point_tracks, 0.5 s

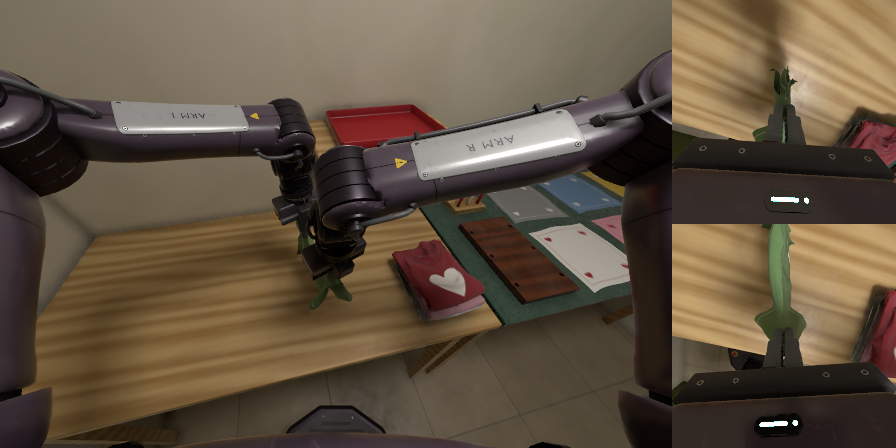R -11 104 493, -8 54 84, 86 -39 33, 2. L -79 19 579, 3 68 73, 86 -39 33, 3. Base. Head 0 45. Camera 642, 0 -70 -71
0: (334.0, 245.2, 0.393)
1: (325.5, 272.7, 0.489)
2: (334.2, 268.1, 0.497)
10: (297.2, 194.5, 0.492)
11: (308.3, 228.6, 0.583)
12: (300.2, 232.3, 0.576)
base: (0.000, 0.000, 0.000)
head: (0.001, 0.787)

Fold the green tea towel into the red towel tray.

0: (346.1, 232.7, 0.375)
1: (334.6, 262.3, 0.473)
2: (341.1, 255.9, 0.482)
10: (283.1, 188.8, 0.458)
11: (297.9, 223.3, 0.555)
12: (291.8, 228.1, 0.546)
